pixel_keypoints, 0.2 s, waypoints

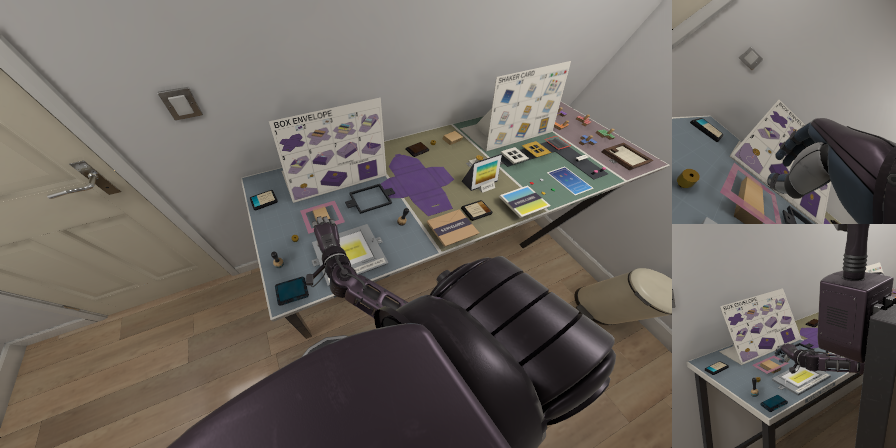R -55 19 689, -22 -18 96, -22 -95 -23, 18, tips 13 24 104, 18 54 105, 3 55 106, -11 55 102, -23 57 92. Base. Head -29 57. Camera 709, 0 -54 -84

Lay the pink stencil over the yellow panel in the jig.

R489521503484518504480496501t500500500i500500500m500500500r500500500l500501500 B512470491
